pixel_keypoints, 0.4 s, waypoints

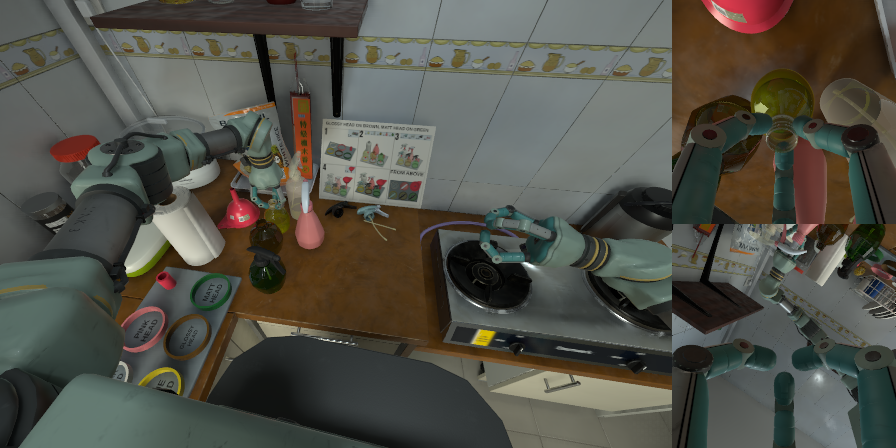R 285 2 489, -92 -29 26, -39 71 -59, 16, tips 0 -16 132, 14 8 132, -14 8 133. L -195 -66 790, 0 65 76, 15 -75 65, 21, tips 0 17 146, 18 -10 146, -16 -9 146. Base. Head 11 49. Camera 672, 0 -66 -75

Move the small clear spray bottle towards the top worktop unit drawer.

R717529500647488504646512497t500500500i500500500m499500500 L426404461436450460433459471t500491496i485508492m514506492 B500500500
